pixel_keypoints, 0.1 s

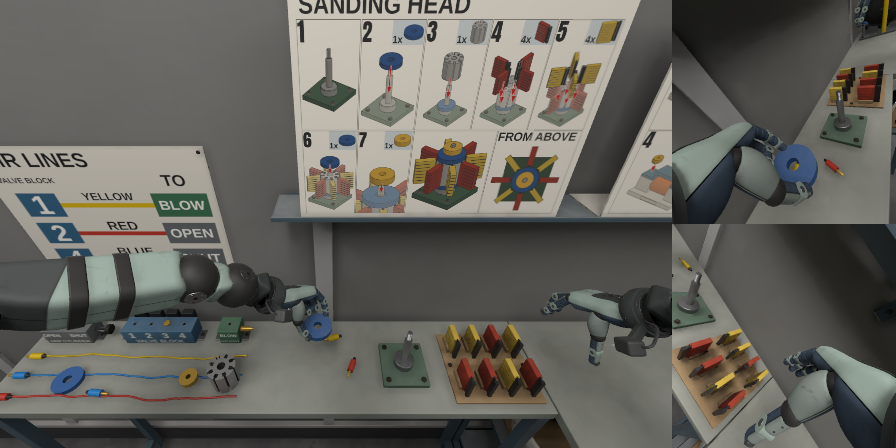R 408 190 512, -1 82 57, -18 -56 81, 81, tips 13 -10 103, 18 89 104, 3 90 105, -11 90 102. L -39 201 592, 35 87 35, -53 50 -69, 32, tips 13 -9 105, 13 -69 105, 5 -38 53, -8 -36 47. Base. Head 0 35. Camera 653, 0 -82 -57

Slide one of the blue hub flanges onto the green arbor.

R767588500756700500709626500 L485572493502654501511635483t501477496i502521496m500500500r500501501 B500500500
